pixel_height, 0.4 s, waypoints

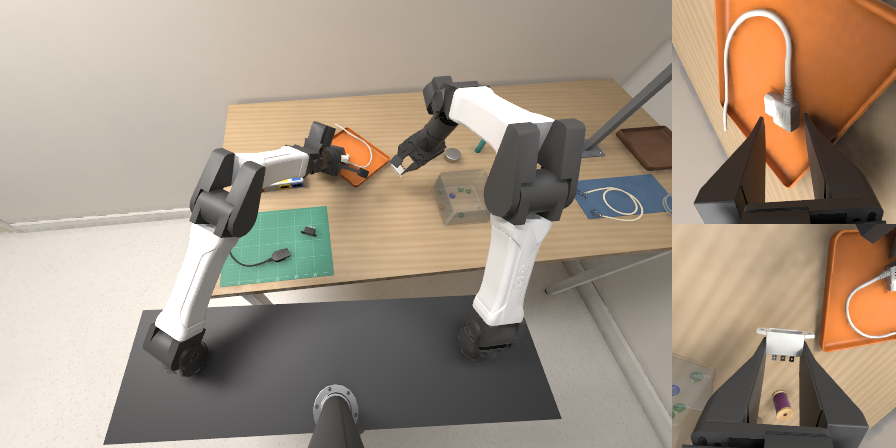R 182 579 502, -15 97 21, -58 -26 77, 29. L 22 657 599, 21 69 69, -21 73 -65, 34. Camera 688, 0 87 48, 100 0 0

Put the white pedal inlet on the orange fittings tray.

R400167109500500500490 L338160064
